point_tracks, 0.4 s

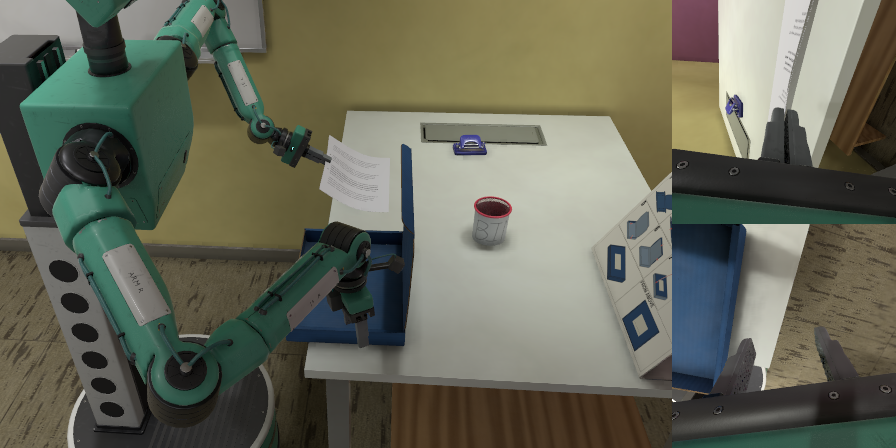R 39 205 1257, 11 81 58, 35 51 -78, 60. L -28 -185 1872, 90 40 20, -44 70 57, 2. Base. Camera 1030, -2 -81 -59
0: (348.8, 281.7, 1.187)
1: (347.5, 315.3, 1.288)
2: (362.9, 341.6, 1.225)
10: (288.0, 141.9, 1.847)
11: (323.9, 162.2, 1.878)
12: (327.1, 156.5, 1.865)
base: (0.000, 0.000, 0.000)

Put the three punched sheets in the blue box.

0: (348.9, 281.7, 1.187)
1: (347.6, 315.4, 1.288)
2: (363.0, 341.7, 1.225)
10: (301.1, 121.2, 1.804)
11: (331.0, 149.5, 1.850)
12: (335.6, 145.1, 1.840)
